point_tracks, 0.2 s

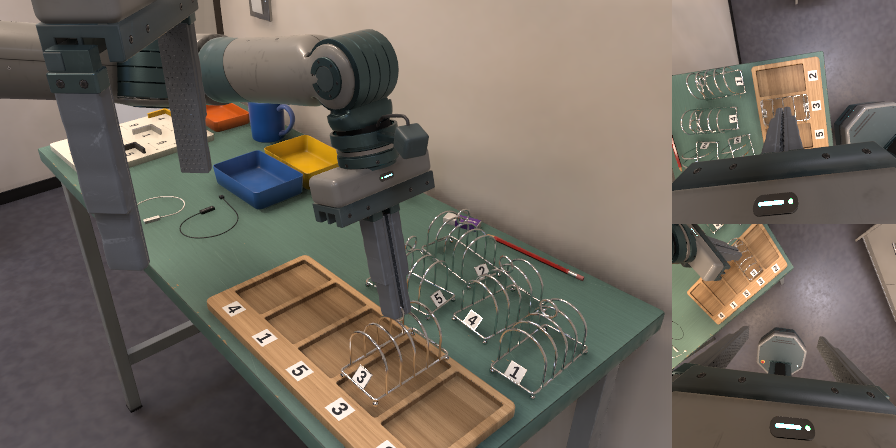R -124 -19 450, 3 86 51, -12 51 -85, 128. L 66 89 692, 19 93 32, -79 34 -52, 3. Camera 557, -3 -86 -51
0: (130.8, 28.4, 0.388)
1: (195.4, 154.2, 0.513)
2: (122.2, 253.5, 0.387)
10: (375.7, 201.7, 0.655)
11: (386.5, 307.0, 0.686)
12: (401.5, 298.7, 0.698)

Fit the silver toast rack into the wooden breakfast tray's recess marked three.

0: (130.4, 28.4, 0.389)
1: (195.2, 154.0, 0.513)
2: (122.1, 253.4, 0.387)
10: (375.1, 202.8, 0.657)
11: (386.7, 307.1, 0.690)
12: (399.8, 299.9, 0.700)
